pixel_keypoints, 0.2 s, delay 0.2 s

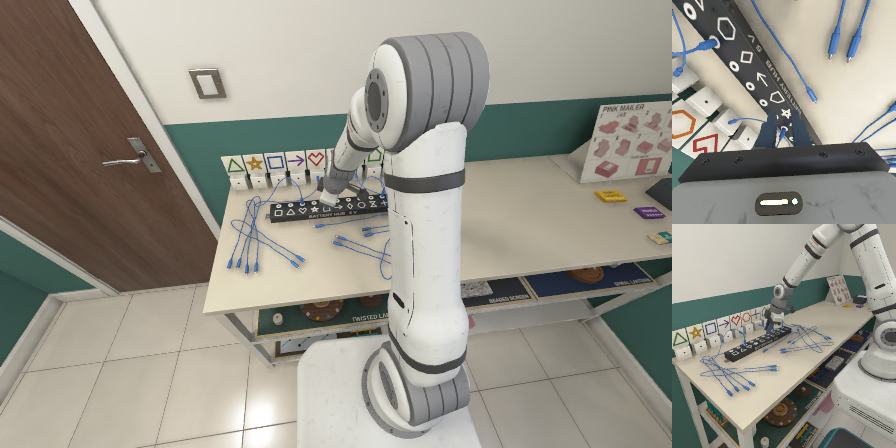R -26 -74 818, -18 32 93, -32 87 -37, 19. Base. Camera 687, 0 -65 -76

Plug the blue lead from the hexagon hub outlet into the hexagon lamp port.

R490445554483476528483489518 B500500500
